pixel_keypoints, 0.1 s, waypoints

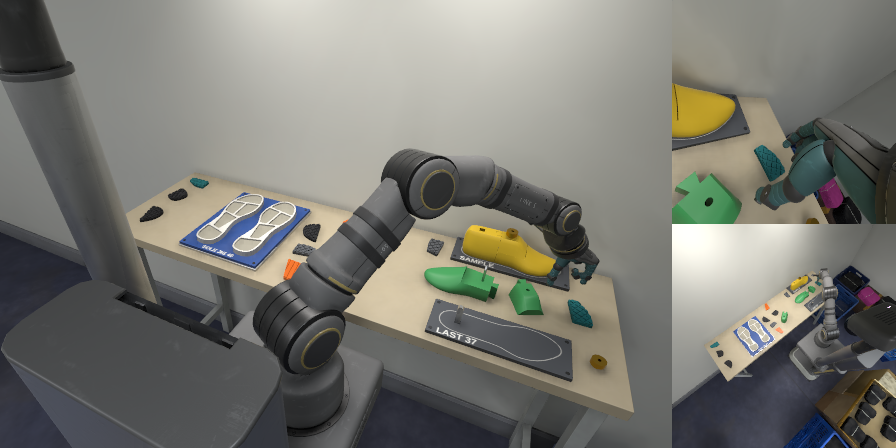R 493 121 841, -3 79 61, 100 -2 7, 41, tips 13 3 104, 13 76 105, 5 36 62. Base. Camera 662, 1 -82 -57

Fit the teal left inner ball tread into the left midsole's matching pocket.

R769543519733605519761609505t500500500i500500500m500500500 B500500500
